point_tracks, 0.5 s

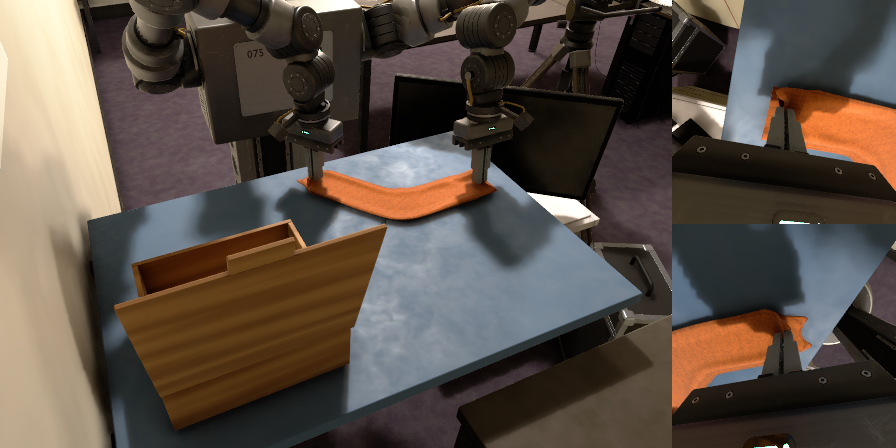R -42 -104 1074, 3 77 64, -86 -31 40, 2. L 290 -97 1067, 6 88 48, -89 27 -37, 2. Base. Camera 652, 0 -75 -66
0: (311.0, 119.3, 0.997)
1: (319.2, 173.4, 1.070)
2: (309.9, 170.5, 1.079)
10: (482.9, 117.3, 1.010)
11: (474.3, 176.3, 1.063)
12: (483.0, 173.8, 1.071)
base: (0.000, 0.000, 0.000)

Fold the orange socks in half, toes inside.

0: (305.4, 117.6, 1.004)
1: (319.4, 173.3, 1.071)
2: (299.5, 167.0, 1.090)
10: (487.5, 116.4, 1.015)
11: (473.6, 176.5, 1.065)
12: (491.9, 171.0, 1.083)
